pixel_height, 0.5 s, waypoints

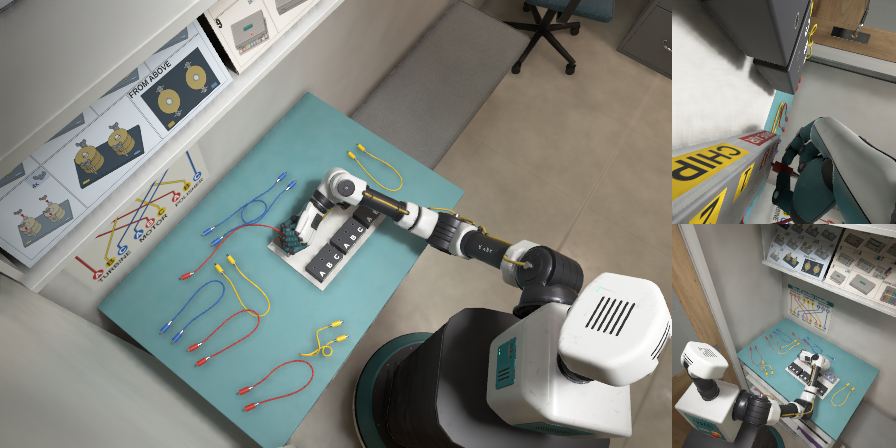R -91 1216 493, -88 46 -10, 11 1 -99, 1, tips 16 35 107, 18 58 108, 7 45 63, -10 43 56, -22 41 51. Base. Camera 1272, 5 91 41, 100 -5 0

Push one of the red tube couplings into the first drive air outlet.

R278239048500499499499t505522485i505479485m500500500r500499500l500500500 B500500500
